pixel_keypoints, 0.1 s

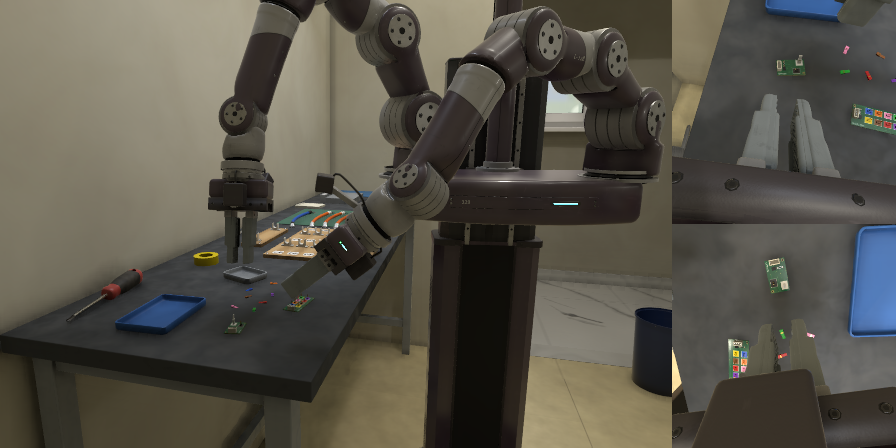R -156 52 734, -2 100 -2, -100 -2 9, 15. L -58 88 661, -75 60 28, 26 -11 96, 15. Camera 304, 0 -98 -20

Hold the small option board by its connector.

R404456495413567490391567490 L510536527448596514441606514
